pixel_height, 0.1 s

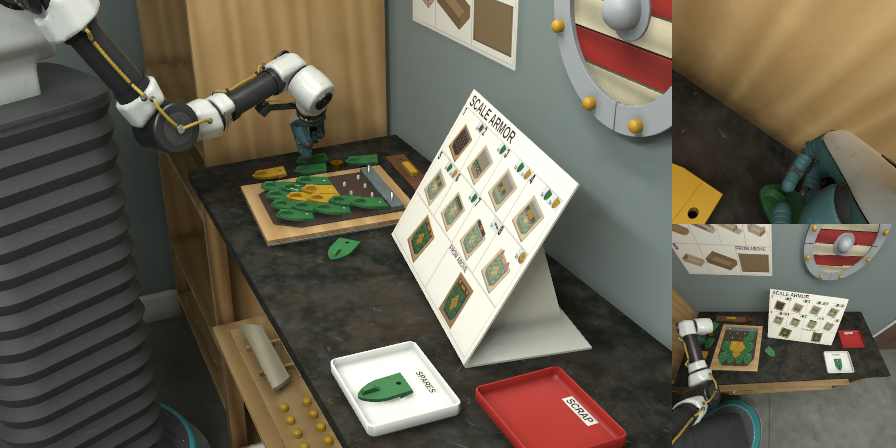R -100 735 1825, 5 100 7, -24 -6 97, 3, tips 18 34 106, 18 60 108, 7 43 73, -10 41 63, -22 40 57. Base. Camera 748, -2 44 90, 100 4 0

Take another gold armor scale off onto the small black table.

R305155031498499505499t500500500i500500500m500500500r500500502l500500501 B500500500
